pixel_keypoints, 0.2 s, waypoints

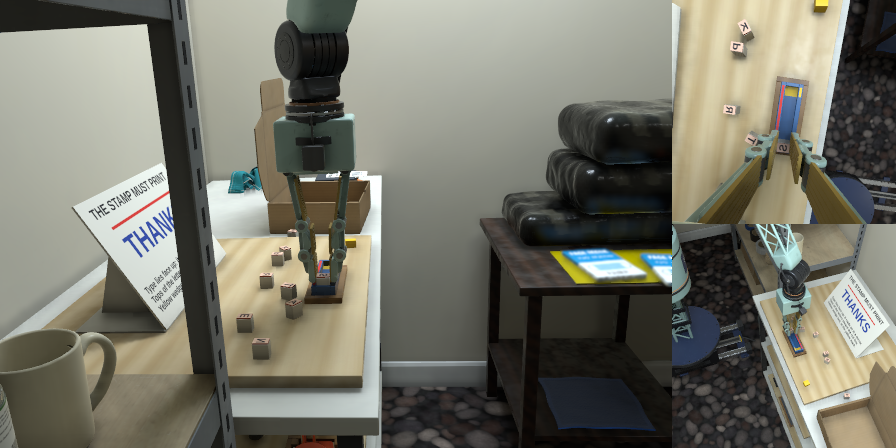R -21 68 949, 5 96 28, 100 -3 -8, 21. Base. Camera 400, -5 -96 -28

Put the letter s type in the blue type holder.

R483455500469562501504560500 B500500500
